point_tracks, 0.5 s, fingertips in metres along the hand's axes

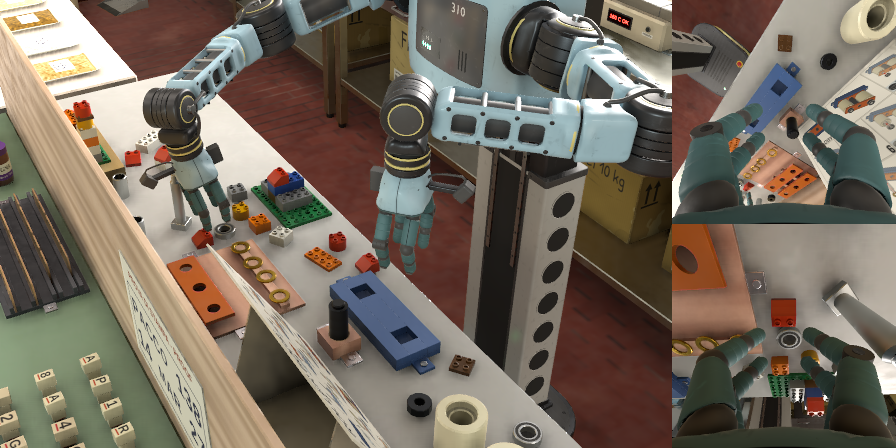R -224 -22 1510, 20 75 63, -45 -50 74, 38, tips 18 -27 131, 19 27 131, -19 27 131, -19 -27 131. L 95 35 1184, 2 82 57, -37 54 -76, 44, tips 19 30 131, 19 -30 131, -19 -30 131, -19 30 131. Base. Camera 899, -2 -82 -57
0: (188.7, 157.1, 1.434)
1: (215.3, 218.9, 1.489)
2: (204.1, 203.0, 1.531)
3 thumb: (0.018, -0.027, 0.131)
4 index: (0.019, 0.027, 0.131)
5 middle: (-0.019, 0.027, 0.131)
6 ring: (-0.019, -0.027, 0.131)
10: (405.7, 175.0, 1.115)
11: (396.0, 261.3, 1.160)
12: (410.1, 235.4, 1.209)
13 thumb: (0.019, 0.030, 0.131)
14 index: (0.019, -0.030, 0.131)
15 middle: (-0.019, -0.030, 0.131)
16 ring: (-0.019, 0.030, 0.131)
base: (0.000, 0.000, 0.000)

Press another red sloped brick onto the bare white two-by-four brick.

0: (190.6, 173.5, 1.451)
1: (217.0, 233.2, 1.507)
2: (206.4, 217.9, 1.548)
3 thumb: (0.018, -0.023, 0.131)
4 index: (0.019, 0.024, 0.131)
5 middle: (-0.019, 0.024, 0.131)
6 ring: (-0.019, -0.024, 0.131)
10: (405.5, 175.1, 1.115)
11: (395.9, 261.4, 1.160)
12: (410.0, 235.5, 1.209)
